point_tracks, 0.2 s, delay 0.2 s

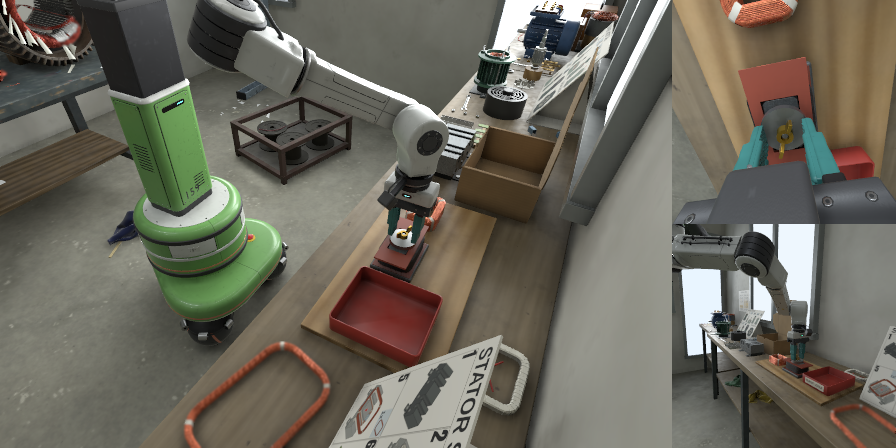R 141 15 818, -2 76 65, 88 32 -35, 40. Base. Camera 636, 1 -76 -65
0: (411.3, 182.6, 0.740)
1: (389.8, 225.7, 0.829)
2: (416.9, 235.2, 0.808)
base: (0.000, 0.000, 0.000)

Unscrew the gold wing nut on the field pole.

0: (411.3, 182.6, 0.740)
1: (388.6, 224.2, 0.833)
2: (418.2, 236.8, 0.805)
